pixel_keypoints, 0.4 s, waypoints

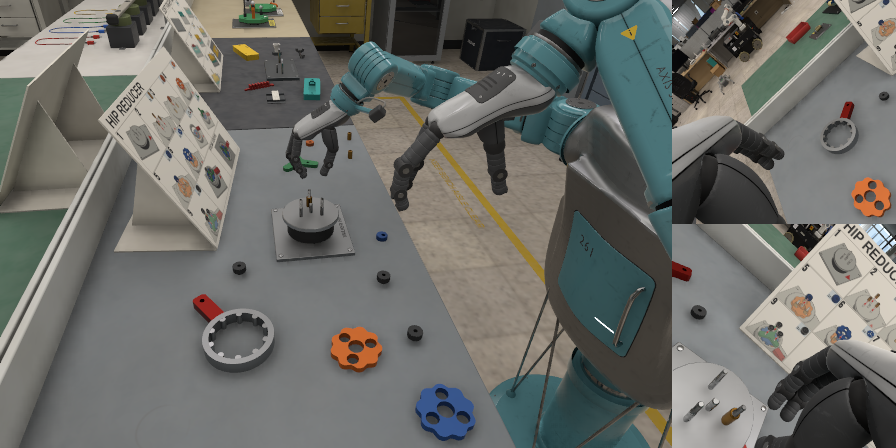R -44 -108 902, -3 81 58, -100 1 -8, 25, tips 15 27 124, 24 67 126, 7 67 125. L 127 -38 504, -3 81 59, 98 -9 17, 96, tips 15 12 123, 21 -106 124, 4 -106 125. Base. Camera 1409, 3 -81 -58

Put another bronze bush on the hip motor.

R494299633504379621481377627t500499500i500501500m500501500 L635286501
